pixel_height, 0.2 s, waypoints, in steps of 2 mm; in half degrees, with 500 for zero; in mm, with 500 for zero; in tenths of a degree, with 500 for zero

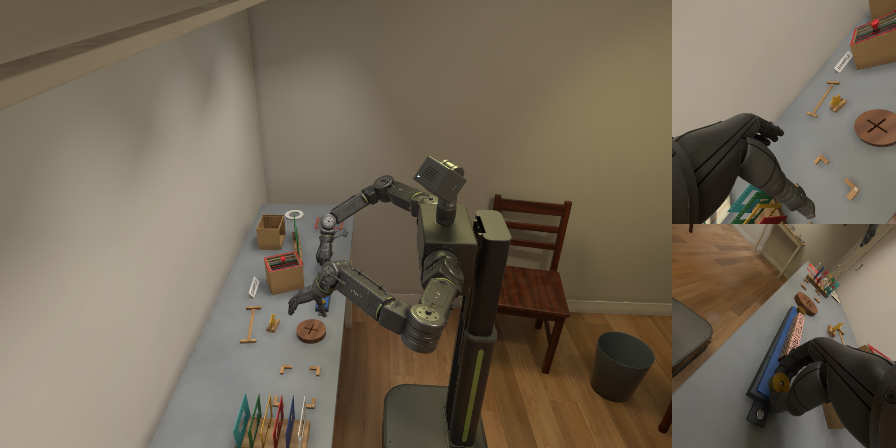R -57 1183 1647, 0 100 0, -19 0 -98, 20, tips 11 24 104, 20 56 105, 4 56 105, -9 35 47, -18 35 43. L -101 951 1098, 0 100 0, 96 0 -29, 81, tips 13 10 103, 18 -89 104, 3 -90 105, -11 -90 102, -24 -88 86. Base. Camera 2079, -1 50 86, 100 2 0

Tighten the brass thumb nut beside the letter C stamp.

R327267448499527501485t507518494i498492497m500491496r500500500l500500500 L308310564500500500500 B500500500
